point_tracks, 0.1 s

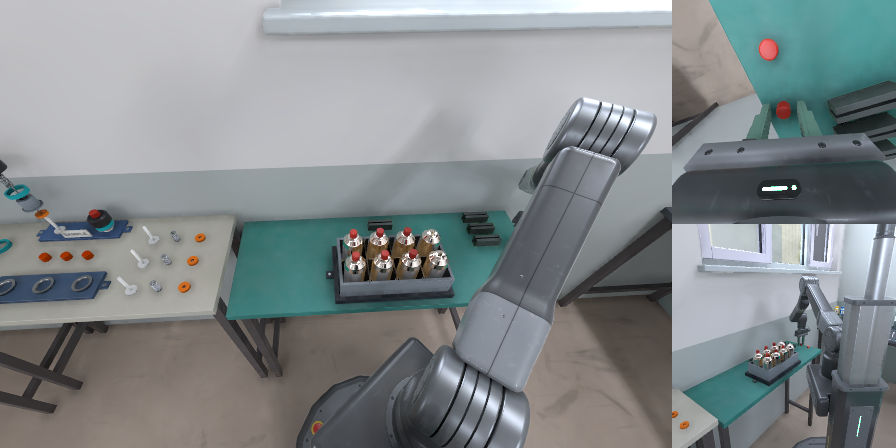R 583 64 913, 0 66 75, -98 -16 13, 36. Base. Camera 745, 0 -66 -75
0: (540.1, 217.7, 0.822)
1: (529.2, 244.7, 0.909)
2: (510.3, 241.8, 0.916)
base: (0.000, 0.000, 0.000)

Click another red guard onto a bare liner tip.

0: (540.3, 217.7, 0.822)
1: (523.3, 243.8, 0.911)
2: (516.5, 242.7, 0.914)
